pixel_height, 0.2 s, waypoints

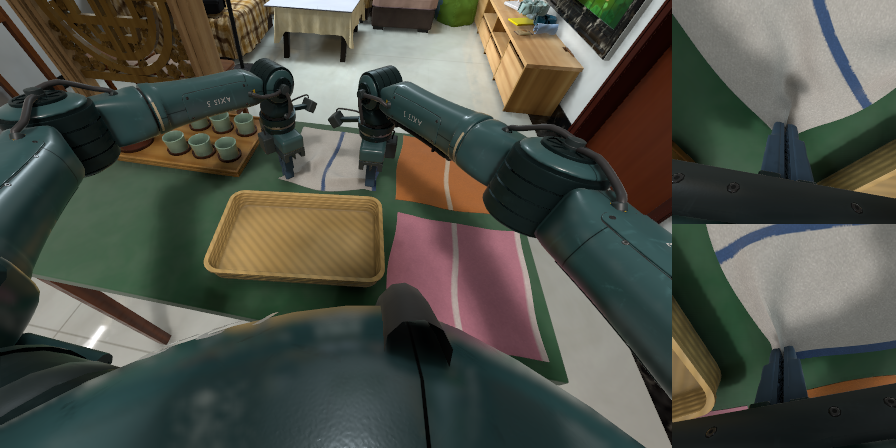R 79 435 469, 1 100 -1, 20 0 98, 3. L -114 435 496, 0 100 0, 56 0 -83, 2. Base. Head 12 52. Camera 456, 0 79 62, 100 0 0

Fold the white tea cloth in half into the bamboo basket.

R370173038500500501502 L286165040499500500502 B500500500
